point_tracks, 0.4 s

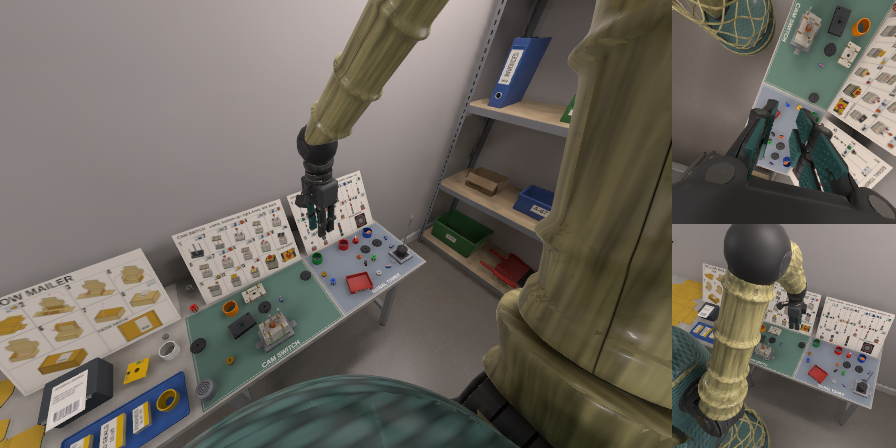R -41 2 629, 0 75 66, -68 -49 55, 27. Base. Camera 838, 0 -75 -66
0: (318.6, 187.4, 0.549)
1: (325.9, 228.0, 0.616)
2: (315.3, 219.9, 0.642)
base: (0.000, 0.000, 0.000)

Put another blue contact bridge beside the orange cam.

0: (317.9, 187.6, 0.549)
1: (325.4, 228.2, 0.616)
2: (314.7, 220.0, 0.641)
base: (0.027, -0.002, -0.119)
